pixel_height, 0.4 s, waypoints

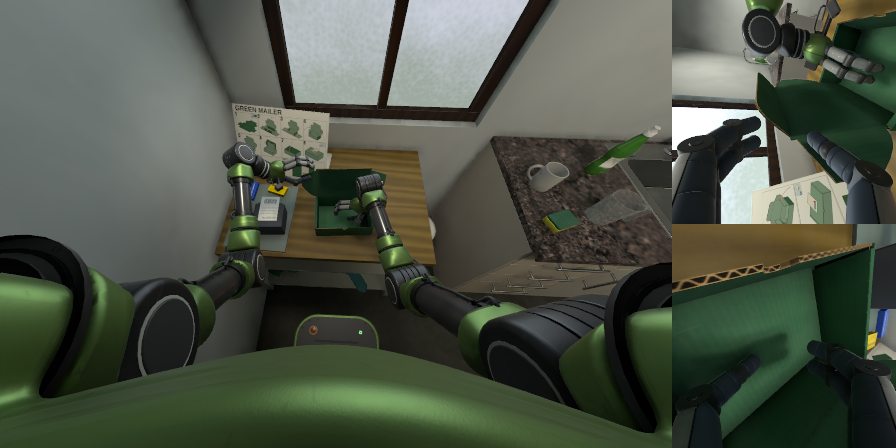R 33 825 482, -59 79 13, -78 -61 16, 51, tips 0 -35 145, 12 33 146, -12 33 147. L -99 630 549, 95 21 23, -20 98 -7, 50, tips 0 34 145, 12 -33 146, -12 -33 147. Base. Camera 864, 0 88 47, 100 0 0

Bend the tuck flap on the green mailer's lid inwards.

R343210070499500501494t500503500i500495500m500495500 L301172233500500500525t500517500i500483500m500483500 B500500500
